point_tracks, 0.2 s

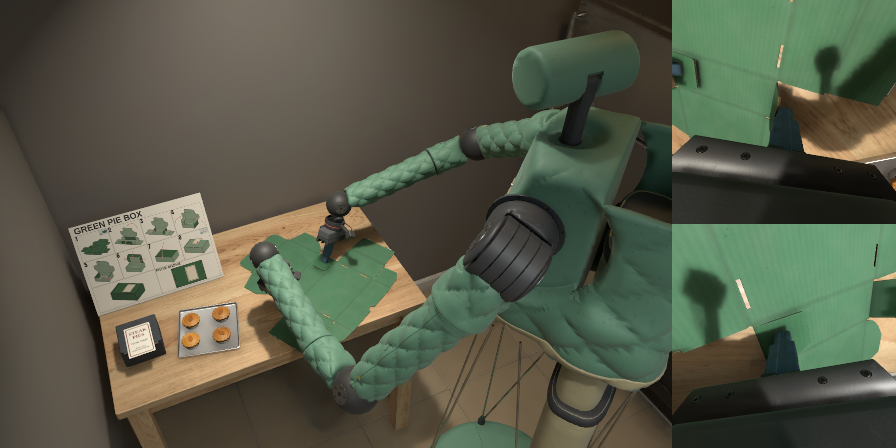R -36 123 2051, -22 91 35, -55 18 -81, 0. L -171 217 1890, 19 59 79, -56 72 -41, 0. Base. Camera 1466, -3 -75 -66
0: (332.3, 226.9, 2.009)
1: (326.4, 257.5, 2.059)
2: (323.1, 258.8, 2.043)
10: (271.8, 270.9, 1.796)
11: (280.0, 292.9, 1.886)
12: (283.7, 288.1, 1.894)
base: (0.000, 0.000, 0.000)

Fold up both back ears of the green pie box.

0: (332.4, 227.9, 2.011)
1: (326.5, 258.5, 2.061)
2: (323.2, 259.8, 2.045)
10: (276.0, 270.9, 1.815)
11: (287.1, 288.3, 1.913)
12: (290.6, 283.0, 1.919)
base: (0.000, 0.000, 0.001)
